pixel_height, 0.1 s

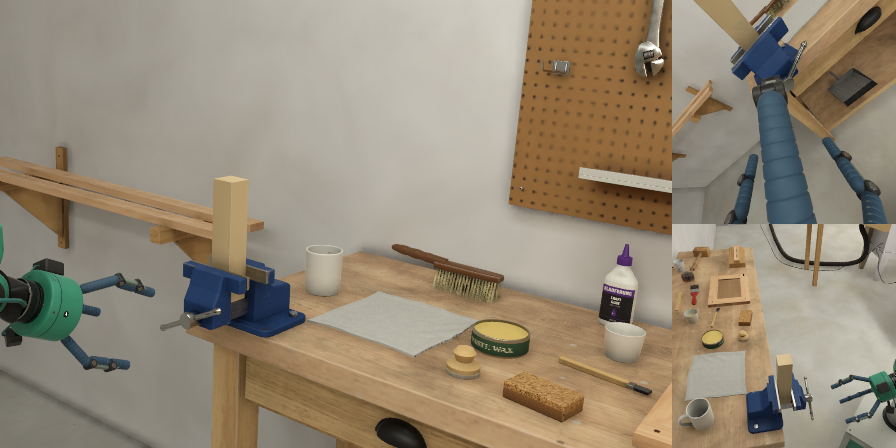R -324 507 1247, 53 42 74, 81 0 -58, 128. Camera 562, 1 24 97, 100 -6 0

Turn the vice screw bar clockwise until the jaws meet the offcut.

done
